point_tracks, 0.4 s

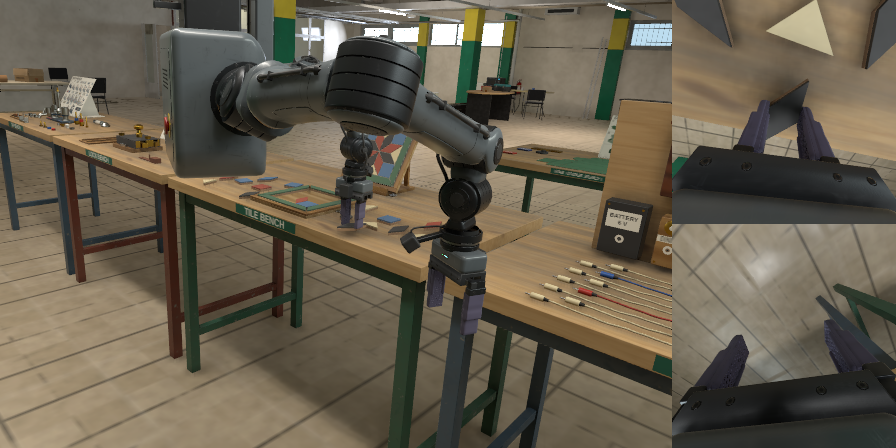R 199 153 897, -5 95 30, -36 -29 88, 94. L 45 -6 1449, -4 95 30, 77 22 -60, 36. Base. Camera 460, 5 -95 -30
0: (458.0, 246.4, 0.861)
1: (469.5, 327.2, 0.846)
2: (432.5, 297.8, 0.947)
10: (353.5, 179.0, 1.413)
11: (359.1, 223.2, 1.432)
12: (343.3, 218.8, 1.465)
base: (0.000, 0.000, 0.000)

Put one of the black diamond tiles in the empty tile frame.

0: (458.0, 246.4, 0.861)
1: (469.5, 327.1, 0.847)
2: (432.6, 297.7, 0.947)
10: (346.9, 166.6, 1.469)
11: (347.5, 208.0, 1.499)
12: (342.2, 206.6, 1.511)
